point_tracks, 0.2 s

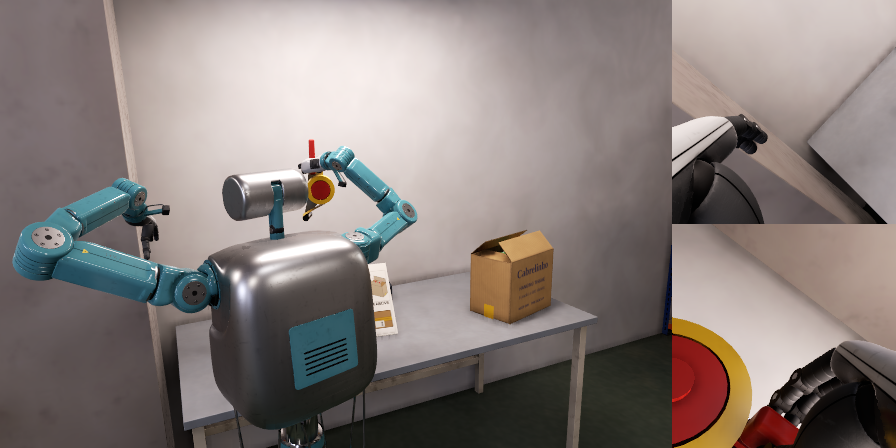R -93 -210 1714, -5 -6 100, -100 5 -4, 16, tips 16 28 124, 25 59 126, 7 60 125. L -535 79 1313, 3 96 29, 25 27 -93, 96, tips 15 36 106, 21 -129 107, 4 -130 108. Base. Camera 1607, -5 -98 -21
0: (310.4, 165.5, 1.594)
1: (315.4, 167.4, 1.715)
2: (305.8, 167.8, 1.713)
3: (0.016, 0.028, 0.124)
4: (0.025, 0.059, 0.126)
5: (0.007, 0.060, 0.125)
10: (144.3, 210.5, 1.279)
11: (148.0, 257.2, 1.260)
12: (153.1, 244.0, 1.367)
13: (0.015, 0.036, 0.106)
14: (0.021, -0.129, 0.107)
15: (0.004, -0.130, 0.108)
base: (0.000, 0.000, 0.000)

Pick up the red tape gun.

0: (319.8, 164.6, 1.599)
1: (320.6, 166.8, 1.719)
2: (314.9, 167.2, 1.717)
3: (0.015, 0.054, 0.115)
4: (0.022, 0.046, 0.121)
5: (0.006, 0.052, 0.121)
10: (144.1, 210.5, 1.278)
11: (147.8, 257.3, 1.259)
12: (152.9, 244.1, 1.367)
13: (0.015, 0.036, 0.107)
14: (0.021, -0.130, 0.107)
